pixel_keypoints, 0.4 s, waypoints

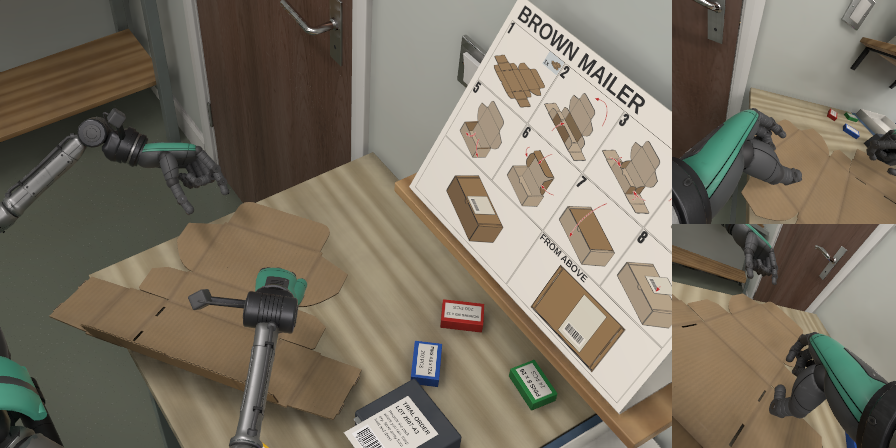R -110 144 1479, -9 57 82, 11 -81 58, 24, tips 16 20 107, 17 74 108, 6 44 74, -10 40 66, -21 39 60. L -227 -48 1625, 53 84 -9, -79 46 -39, 38, tips 15 -10 127, 16 -81 127, 6 -44 73, -10 -40 65, -21 -39 59. Base. Camera 2083, -1 -67 -74

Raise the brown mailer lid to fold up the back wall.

R421586465412660470420619471t500500500i500500500m500500500l500500500 L379358505407445492433426511t499510497i499487498m499500502r500500501l501500501 B500500500
